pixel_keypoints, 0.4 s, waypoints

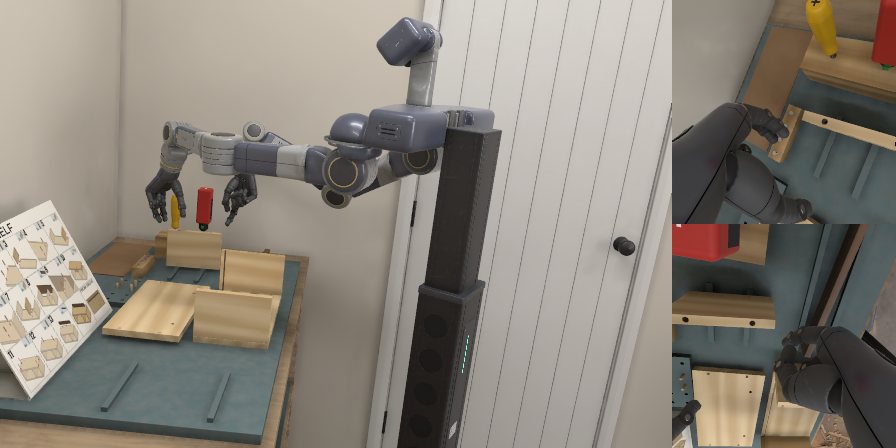R -318 -52 1841, -43 60 -67, 24 80 56, 0, tips 33 78 95, 29 110 121, 5 40 64, -10 37 59, -22 38 55. L -458 -25 1810, 20 98 5, 79 -13 -60, 73, tips 15 -4 125, 23 -91 126, 6 -93 126, -10 -41 66, -21 -39 60. Base. Camera 678, 10 -96 -25

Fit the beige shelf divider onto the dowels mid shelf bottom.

R410437500t500500500i500499500m500500500r500500500l500500500 L338421508348484513338484507t500483500i500518500m500520500r500501499l500500500
